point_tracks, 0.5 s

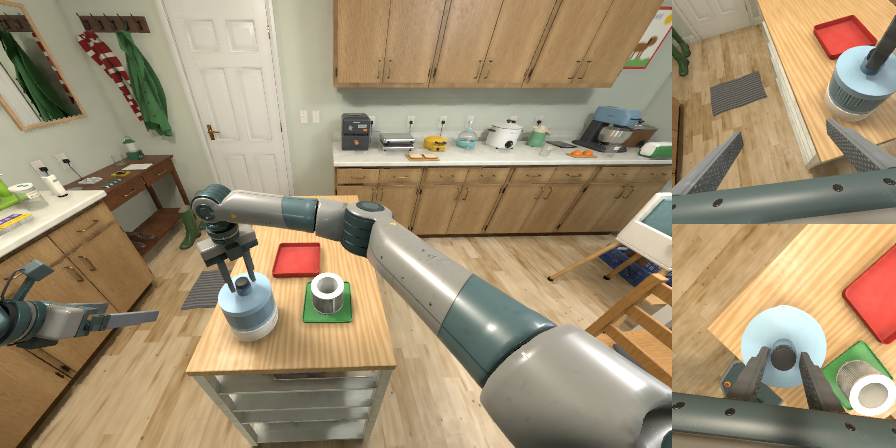R -271 166 645, -1 82 57, 76 -37 53, 48. L -502 210 534, 8 29 95, 99 9 -11, 128. Base. Camera 701, 0 -82 -58
0: (230.1, 249.4, 0.576)
1: (229.1, 286.8, 0.627)
2: (252.3, 274.9, 0.664)
10: (62.1, 316.4, 0.420)
11: (152.5, 315.3, 0.526)
12: (97.8, 307.1, 0.543)
base: (0.000, 0.000, 0.000)

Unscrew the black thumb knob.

0: (229.8, 249.7, 0.576)
1: (232.6, 276.7, 0.658)
2: (249.7, 285.4, 0.632)
10: (62.0, 316.5, 0.420)
11: (152.5, 315.4, 0.526)
12: (97.8, 307.1, 0.543)
